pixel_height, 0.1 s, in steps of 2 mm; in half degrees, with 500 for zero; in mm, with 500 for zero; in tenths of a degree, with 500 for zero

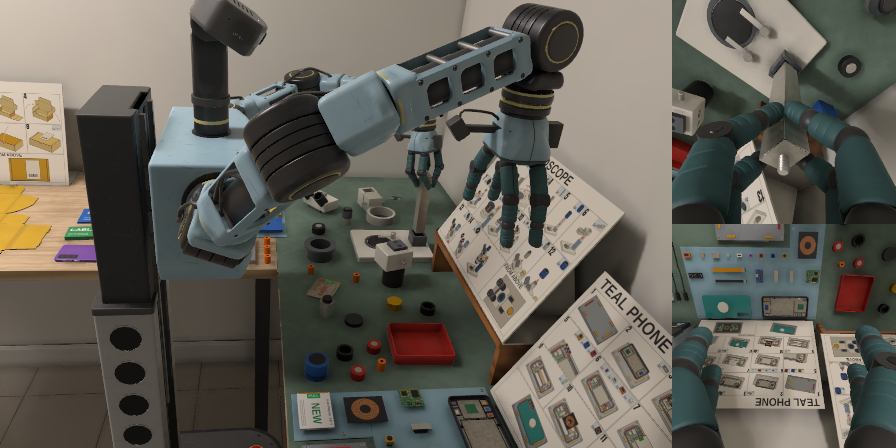R 237 304 655, 0 100 0, -14 0 99, 112, tips 19 -66 131, 19 66 131, -19 66 131, -19 -66 131. L 264 534 1307, 13 98 -13, 70 0 72, 0, tips 20 8 131, 19 -7 131, -19 -9 131, -19 8 130. Base. Camera 1530, 3 46 89, 100 -7 0

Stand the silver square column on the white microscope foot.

R499211613500500500500 L423183495500500500500t499486493i500521488m500523488r500480488 B500500500
